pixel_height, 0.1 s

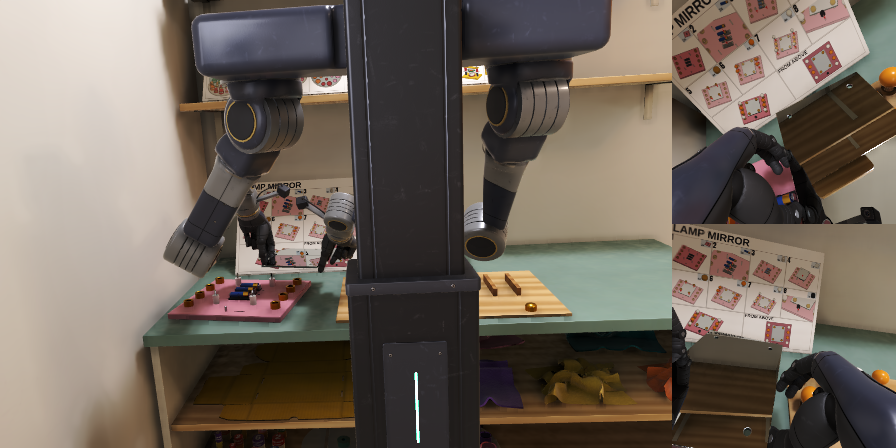R -47 364 1286, -38 88 29, 39 -14 91, 40, tips 15 19 125, 24 74 125, 6 74 125, -10 41 66, -22 39 60. L -205 357 1332, 8 99 -14, -6 -13 -99, 40, tips 15 -20 125, 24 -75 125, 7 -74 125, -10 -40 66, -22 -39 59. Base. Camera 460, -1 20 98, 100 6 0

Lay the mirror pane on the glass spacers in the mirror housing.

R305263098501500501499t503500500i502499500m500500500r500500500l500500500 L249260103500502500501t507501499i501500500m500500500r500500500l500500500 B500500500
